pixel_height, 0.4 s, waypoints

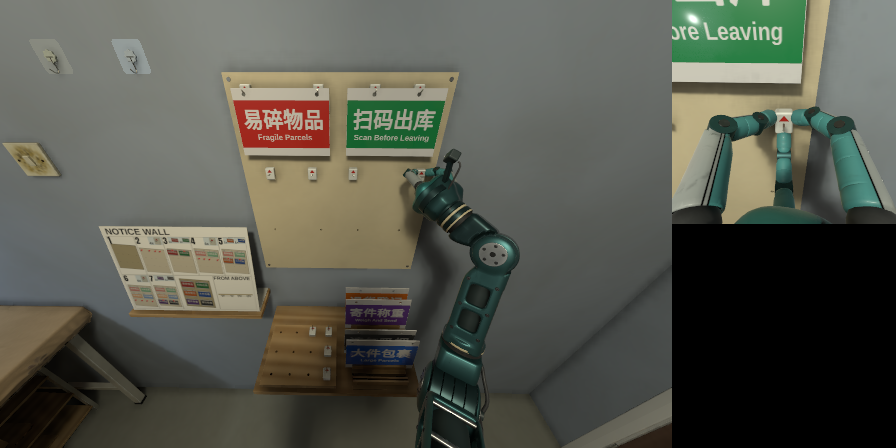R 207 202 520, 1 -4 100, 87 49 1, 20, tips 0 -18 151, 16 9 151, -16 9 151. Base. Head 86 33. Camera 734, 0 54 84, 100 0 0

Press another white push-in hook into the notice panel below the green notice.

R418174532500500500499t501529481i465477469m533481474 B500500500
